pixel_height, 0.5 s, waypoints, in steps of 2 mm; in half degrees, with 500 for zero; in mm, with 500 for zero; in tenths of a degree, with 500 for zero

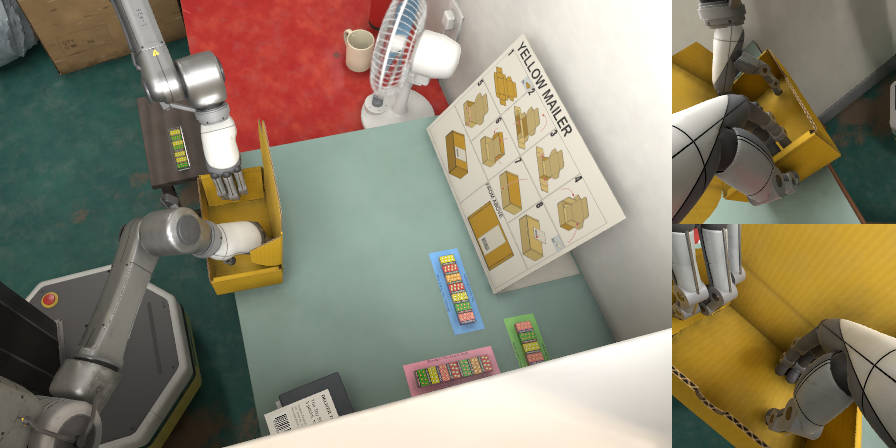R -144 1024 458, -2 100 0, 93 2 36, 40, tips 14 22 134, 25 79 136, 7 78 135, -11 79 131. L -188 1000 616, 10 99 5, -24 -2 97, 29, tips 16 -37 133, 25 -82 135, 6 -82 135, -12 -78 131. Base. Camera 1823, 3 89 46, 100 -4 0

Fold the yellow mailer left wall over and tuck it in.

R243258392497500504499t500501500i499496499m500500501r500500500 L228179409485501497496t499498499i500503500m500501500r500501500 B500500500
